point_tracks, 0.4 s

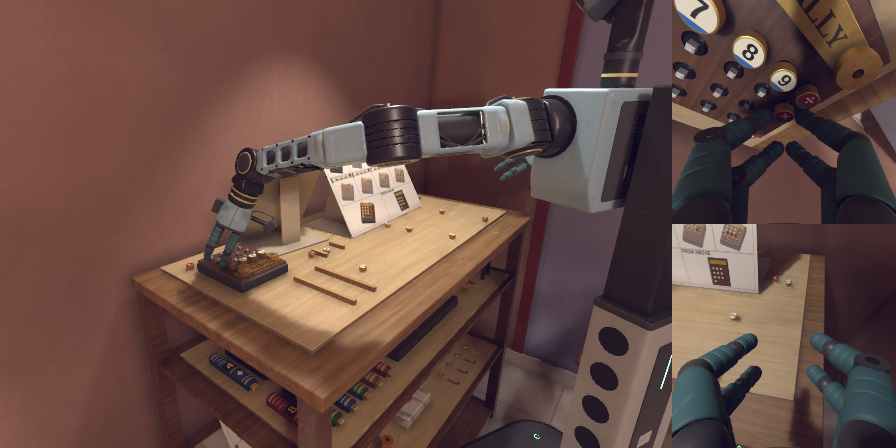R 562 -177 1333, -69 45 57, 49 -29 82, 49, tips 19 -32 131, 19 32 131, -19 32 131, -19 -32 131. L -263 68 875, -45 85 26, 7 33 -94, 19, tips 19 17 130, 19 -18 131, -19 -7 131, -19 9 131. Base. Camera 418, 0 -95 -33
0: (536.3, 151.1, 1.264)
1: (499.9, 172.5, 1.304)
2: (502.9, 168.9, 1.361)
3: (0.019, -0.032, 0.131)
4: (0.019, 0.032, 0.131)
5: (-0.019, 0.032, 0.131)
6: (-0.019, -0.032, 0.131)
10: (237.1, 207.1, 0.844)
11: (214.3, 257.5, 0.857)
12: (218.1, 250.4, 0.894)
13: (0.019, 0.017, 0.130)
14: (0.019, -0.018, 0.131)
15: (-0.019, -0.007, 0.131)
16: (-0.019, 0.009, 0.131)
base: (0.000, 0.000, 0.000)

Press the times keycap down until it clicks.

0: (536.4, 151.1, 1.264)
1: (500.0, 172.4, 1.304)
2: (503.0, 168.9, 1.360)
10: (237.4, 199.1, 0.844)
11: (214.2, 250.3, 0.853)
12: (218.7, 242.0, 0.899)
13: (0.019, 0.023, 0.130)
14: (0.019, -0.023, 0.131)
15: (-0.019, -0.022, 0.131)
16: (-0.019, 0.021, 0.131)
